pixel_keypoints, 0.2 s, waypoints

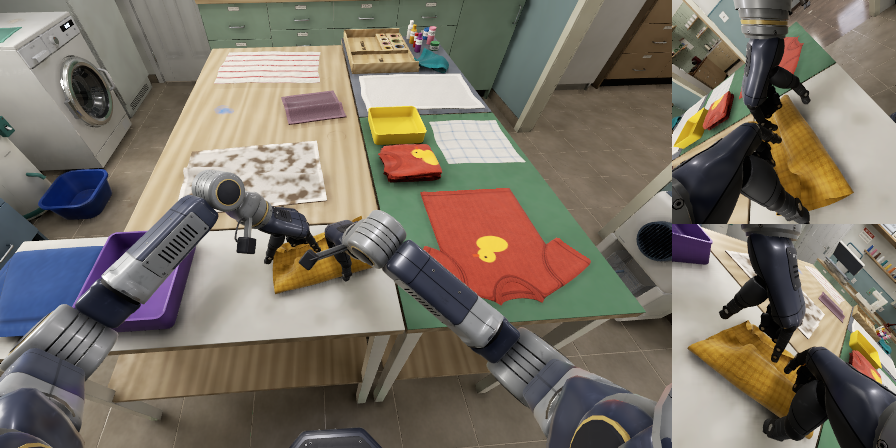R 5 80 678, 0 65 76, -37 -71 60, 49, tips 15 3 124, 15 90 125, 6 43 74, -10 40 66, -21 39 60. L -96 67 687, -5 66 75, -95 20 -23, 70, tips 15 11 124, 15 -104 124, 6 -44 74, -10 -40 66, -22 -39 60. Base. Camera 620, 0 -65 -76

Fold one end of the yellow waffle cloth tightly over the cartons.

R502500502506568504497536498t500501500i500500500m500500500r500500500l500500500 L453490501438550502474538500t500499500i500500500m500500500l500500500
